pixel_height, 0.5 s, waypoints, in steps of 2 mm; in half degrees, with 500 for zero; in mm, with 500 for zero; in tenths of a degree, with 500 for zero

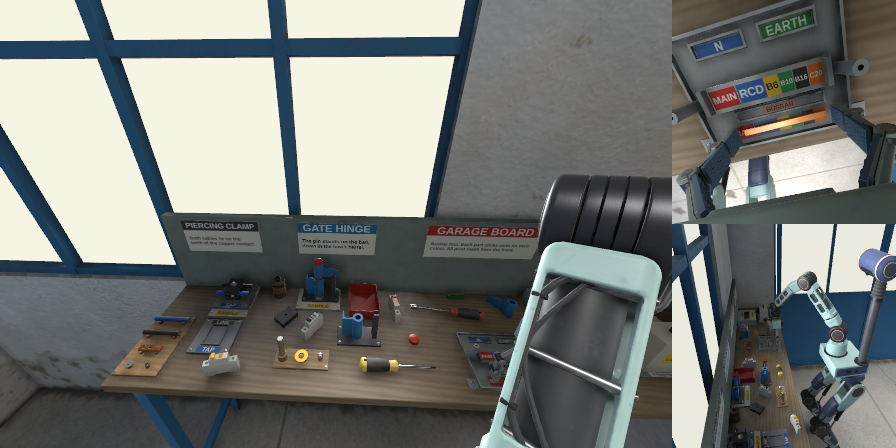R 472 626 357, 0 100 0, 100 0 -4, 130. Base. Camera 1505, 0 47 89, 100 0 0

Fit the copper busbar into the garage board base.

R521378438500500500487 B500500500
